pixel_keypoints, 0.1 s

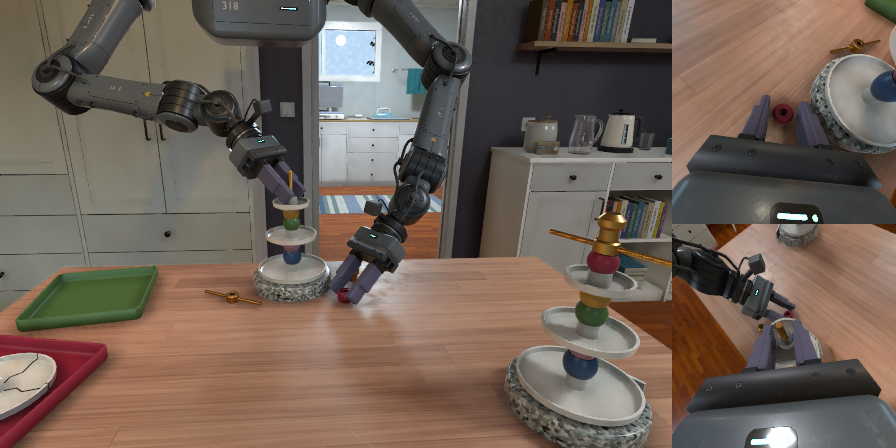R -81 -57 743, 65 74 -18, -51 26 -82, 27. L 17 119 732, -60 76 -27, -64 -24 73, 39. Base. Camera 1186, 1 -95 -30

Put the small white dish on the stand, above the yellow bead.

R415383500463448504445457495 L546522500503594487515603514 B500500500
